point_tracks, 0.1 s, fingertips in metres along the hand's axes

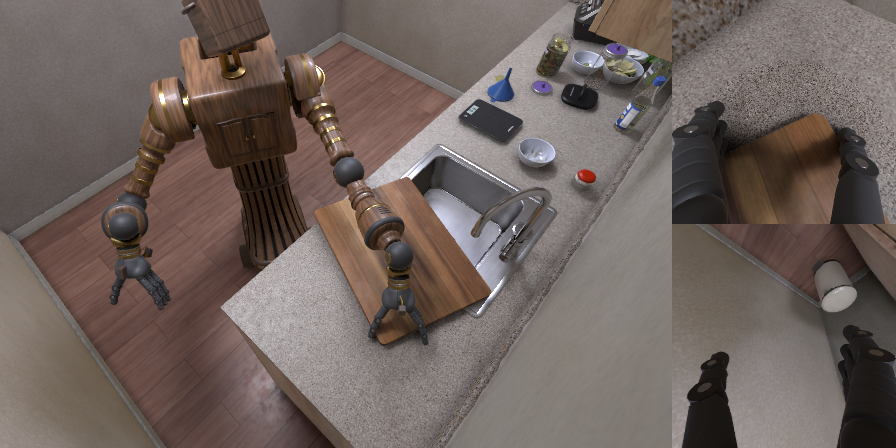R -580 224 1121, -1 94 35, 100 1 -2, 126, tips 0 -75 145, 23 74 147, 0 74 147, -23 74 147. L 175 311 1075, 2 97 25, -99 -1 12, 126, tips 0 75 146, 23 -74 147, 0 -74 147, -23 -76 146. Camera 1098, -1 -56 -83
0: (130.6, 262.5, 1.079)
1: (113.6, 298.7, 1.123)
2: (162.6, 299.6, 1.119)
3 thumb: (0.000, -0.075, 0.145)
4 index: (0.023, 0.074, 0.147)
5 middle: (0.000, 0.074, 0.147)
6 ring: (-0.023, 0.074, 0.147)
10: (397.5, 293.7, 1.045)
11: (370.8, 331.8, 1.084)
12: (423.1, 333.9, 1.066)
13 thumb: (0.000, 0.075, 0.146)
14 index: (0.023, -0.074, 0.147)
15 middle: (0.000, -0.074, 0.147)
16 ring: (-0.023, -0.076, 0.146)

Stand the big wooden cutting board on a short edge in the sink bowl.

0: (130.9, 262.8, 1.079)
1: (113.8, 298.9, 1.123)
2: (162.9, 299.9, 1.120)
10: (400.5, 290.7, 1.051)
11: (373.8, 327.5, 1.096)
12: (425.5, 329.1, 1.081)
13 thumb: (0.000, 0.073, 0.146)
16 ring: (-0.023, -0.070, 0.148)
